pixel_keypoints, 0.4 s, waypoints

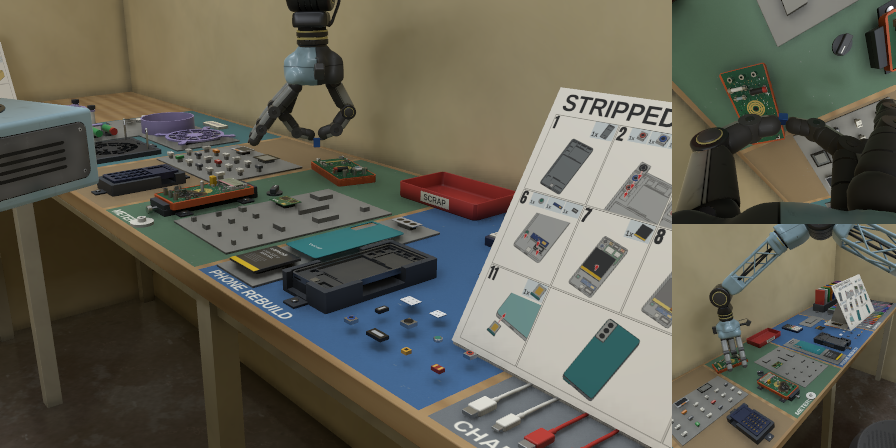R -39 -168 1477, 3 95 30, -100 6 -8, 5, tips 0 -16 158, 30 120 161, 0 12 160, -30 118 162. Camera 390, -2 -95 -32

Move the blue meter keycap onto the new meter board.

R505286536512375538503376536t500508496i500500500m500489494r500500500
